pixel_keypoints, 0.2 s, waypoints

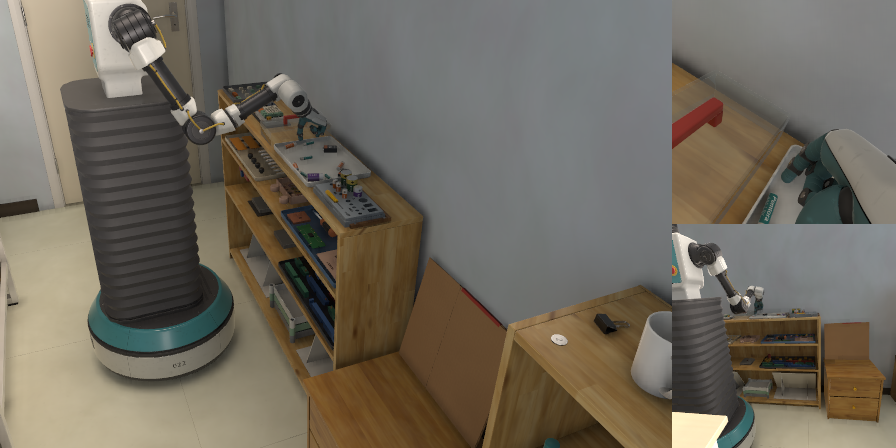R -92 -308 2143, -19 70 69, 84 -25 48, 34, tips 15 13 124, 15 81 126, 6 43 74, -10 40 66, -21 39 60. Base. Camera 1723, 3 -86 -50

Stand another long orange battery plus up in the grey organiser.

R478333505464378504480373506t500500500i501500500m500500499r500500500l500500500 B500500500
